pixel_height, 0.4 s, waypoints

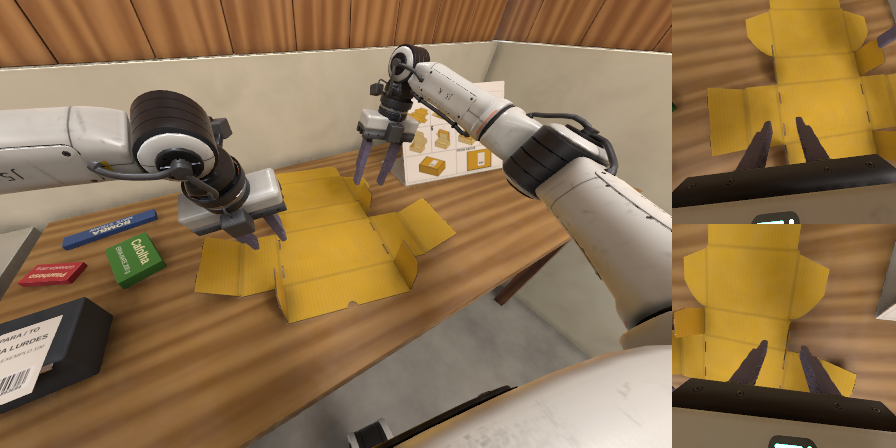R 90 322 527, -20 98 -1, 95 19 26, 60. L -134 319 305, 5 92 39, 95 -16 26, 44. Base. Head -19 43. Camera 430, 0 68 73, 100 0 0

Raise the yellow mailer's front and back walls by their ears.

R368183088492498490484 L270283101519497509500 B500500500
